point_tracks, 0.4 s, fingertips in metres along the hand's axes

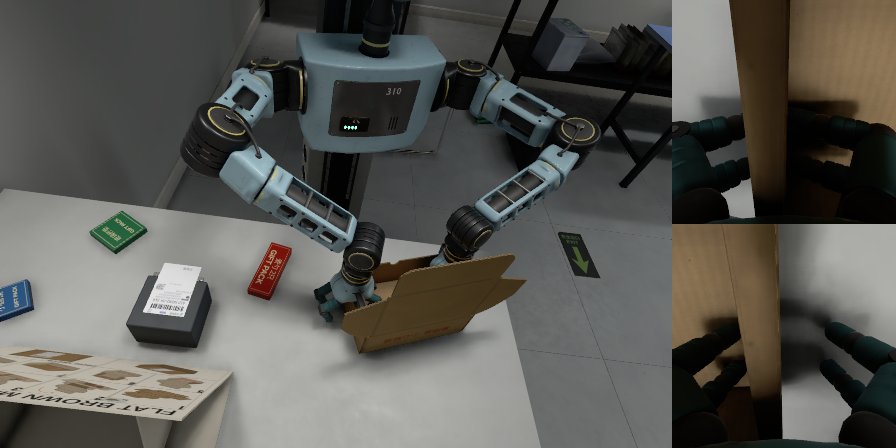R 19 184 853, -14 65 74, -96 10 -28, 64, tips 18 -41 123, 19 40 123, -19 40 124, -19 -42 124. L 244 162 917, -8 70 71, -96 14 -24, 3, tips 19 6 107, 19 -13 107, -19 -13 107, -19 6 103. Base. Camera 770, 11 -65 -75
0: (353.4, 277.2, 0.763)
1: (361.6, 304.3, 0.864)
2: (324.9, 310.7, 0.841)
3 thumb: (0.018, -0.041, 0.123)
4 index: (0.019, 0.040, 0.123)
5 middle: (-0.019, 0.040, 0.124)
6 ring: (-0.019, -0.042, 0.124)
10: (453.6, 259.7, 0.832)
11: (434.4, 293.0, 0.914)
12: (443.0, 291.2, 0.920)
13 thumb: (0.019, 0.006, 0.107)
14 index: (0.019, -0.013, 0.107)
15 middle: (-0.019, -0.013, 0.107)
16 ring: (-0.019, 0.006, 0.103)
base: (0.000, 0.000, 0.000)

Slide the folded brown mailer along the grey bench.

0: (319.2, 297.6, 0.729)
1: (330.9, 323.2, 0.830)
2: (292.5, 331.2, 0.805)
3 thumb: (0.018, -0.040, 0.124)
4 index: (0.019, 0.040, 0.124)
6 ring: (-0.019, -0.035, 0.124)
10: (424.4, 274.0, 0.805)
11: (407.8, 308.0, 0.885)
12: (415.7, 306.1, 0.891)
13 thumb: (0.019, -0.006, 0.096)
14 index: (0.019, 0.005, 0.090)
15 middle: (-0.019, 0.005, 0.089)
16 ring: (-0.019, -0.004, 0.094)
